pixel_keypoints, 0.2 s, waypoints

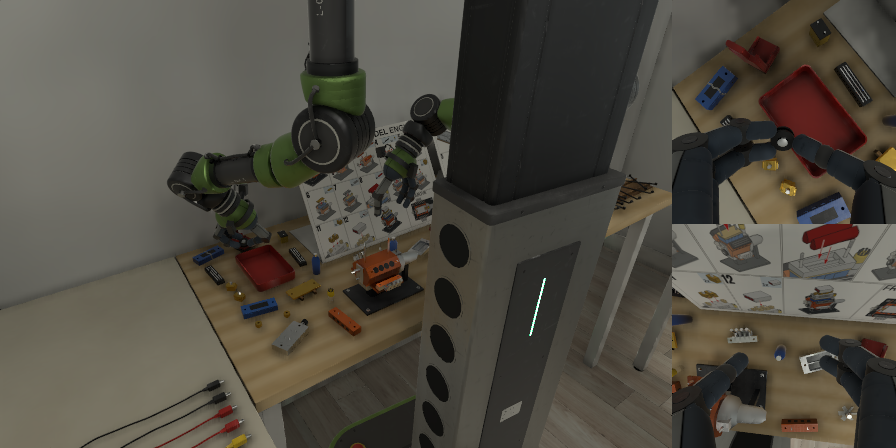R 138 -47 1101, -12 81 57, 76 -30 58, 73, tips 0 -46 145, 12 44 147, -12 44 147. L -215 47 1041, -1 58 81, 98 15 -9, 14, tips 0 16 129, 12 -15 130, -12 -14 131. Base. Camera 1421, -3 -87 -50

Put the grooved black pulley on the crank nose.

R563407500540480498567462502t500500500i500500500m500500500 L385518478407545492401540494t500498499i500503498m500502499 B500500500
